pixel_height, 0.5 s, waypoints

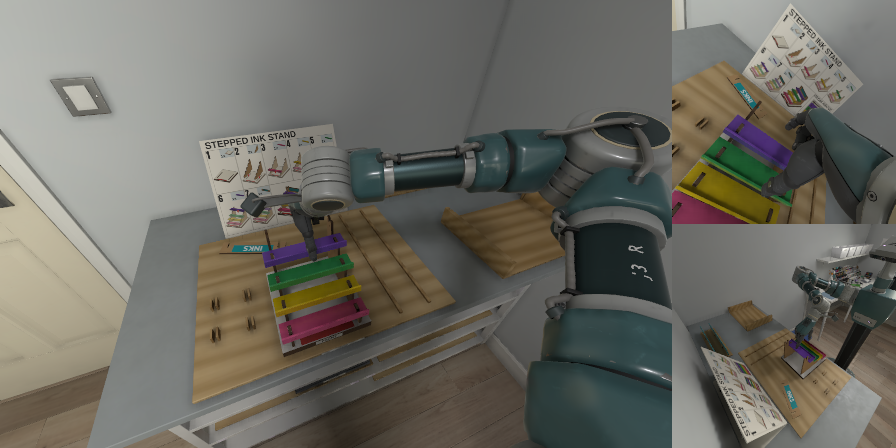R -67 370 401, 0 100 3, -39 -3 92, 65, tips 15 -9 124, 15 99 125, 6 44 74, -10 40 66, -21 39 59. Base. Head -21 40. Camera 560, 0 64 77, 100 0 0

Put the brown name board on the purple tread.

R303225218499437500470t500520489i500482486m500500499r500500500l500500500 B500500499 E500500
